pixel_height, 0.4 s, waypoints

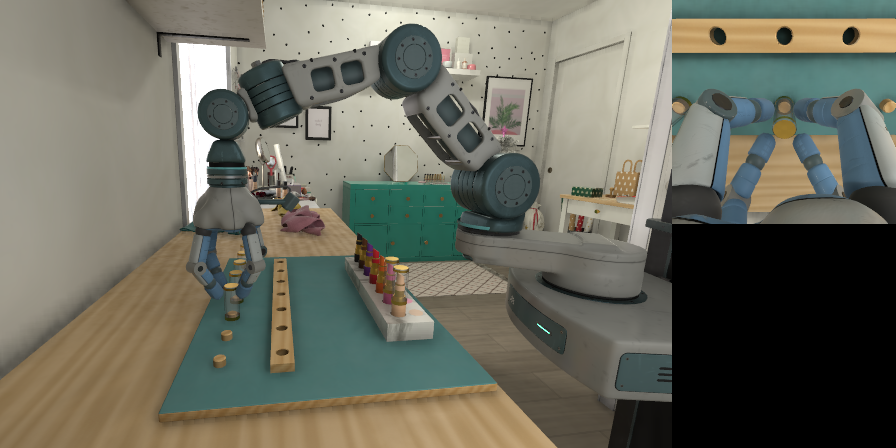R -165 210 542, 0 100 0, -59 0 -81, 34, tips 0 -26 158, 26 0 157, 0 27 157, -26 0 157. Base. Camera 282, 0 20 98, 100 -2 0

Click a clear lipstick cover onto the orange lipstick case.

R231288062500500500487t500508500i492500500m500494500r508500500 B500500500
